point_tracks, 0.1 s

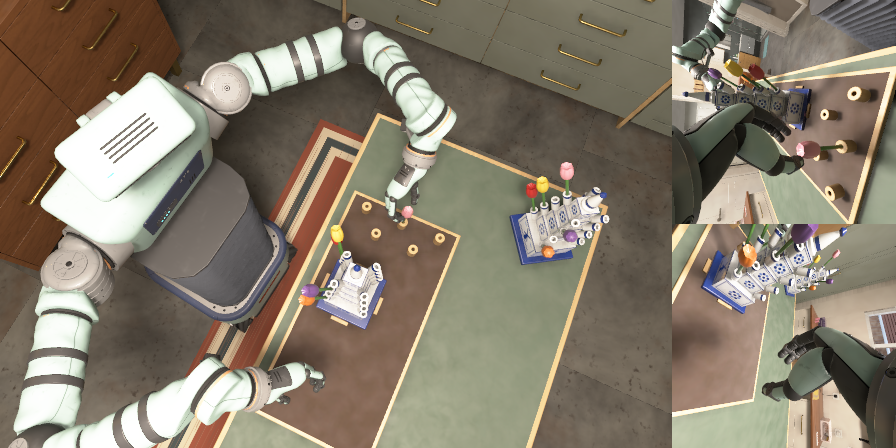R -63 291 850, 20 61 76, 88 -46 14, 41, tips 12 12 105, 18 66 106, 3 66 105. L 145 -33 1013, 29 58 76, 74 -65 21, 32, tips 13 -17 104, 18 -62 105, 3 -62 105. Base. Camera 1102, 0 -29 -96
0: (278.8, 363.0, 0.758)
1: (283.2, 399.1, 0.845)
2: (314.3, 381.2, 0.854)
3: (0.012, 0.012, 0.105)
4: (0.018, 0.066, 0.106)
5: (0.003, 0.066, 0.105)
10: (393.4, 168.7, 0.922)
11: (413.8, 198.9, 1.019)
12: (396.0, 215.1, 1.008)
13: (0.013, -0.017, 0.104)
14: (0.018, -0.062, 0.105)
15: (0.003, -0.062, 0.105)
base: (0.000, 0.000, 0.000)

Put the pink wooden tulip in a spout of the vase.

0: (278.6, 363.0, 0.758)
1: (283.0, 399.1, 0.845)
2: (314.2, 381.2, 0.854)
3: (0.013, 0.012, 0.105)
10: (395.6, 172.8, 0.940)
11: (415.3, 200.9, 1.038)
12: (398.1, 217.2, 1.028)
